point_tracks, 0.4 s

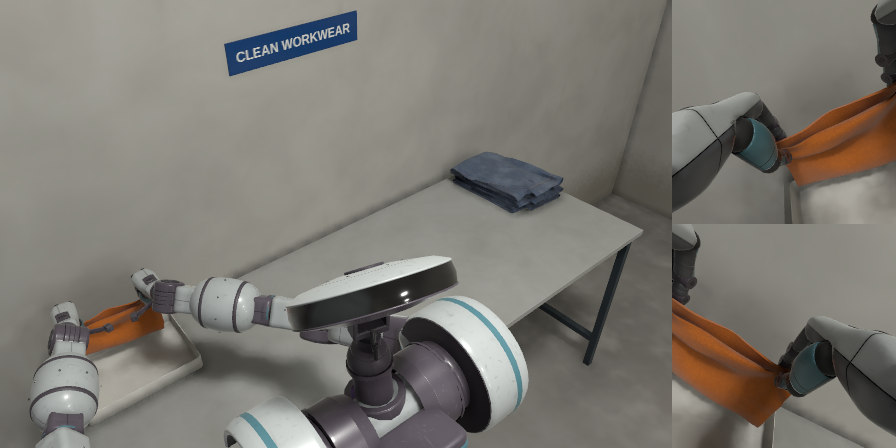R -590 229 1746, -24 51 83, -54 -78 32, 2, tips 23 44 154, 30 65 155, 5 66 155. L -768 310 1648, -22 51 83, 55 77 -33, 3, tips 20 -44 153, 26 -69 155, 4 -67 156. Base. Camera 2176, -4 -81 -58
0: (143.4, 280.2, 1.647)
1: (146.6, 299.4, 1.742)
2: (143.6, 293.8, 1.749)
3: (0.023, 0.044, 0.154)
4: (0.030, 0.065, 0.155)
5: (0.005, 0.066, 0.155)
10: (65.8, 313.5, 1.548)
11: (74.6, 332.0, 1.644)
12: (71.6, 325.6, 1.651)
13: (0.020, -0.044, 0.153)
14: (0.026, -0.069, 0.155)
15: (0.004, -0.067, 0.156)
base: (0.000, 0.000, 0.000)

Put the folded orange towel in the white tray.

0: (142.6, 285.0, 1.660)
1: (145.4, 303.5, 1.756)
2: (142.7, 298.2, 1.762)
3: (0.025, 0.075, 0.141)
4: (0.029, 0.043, 0.145)
5: (0.006, 0.056, 0.150)
10: (65.9, 318.4, 1.561)
11: (74.4, 335.9, 1.658)
12: (71.7, 330.1, 1.664)
13: (0.025, -0.074, 0.141)
14: (0.029, -0.048, 0.146)
15: (0.006, -0.055, 0.149)
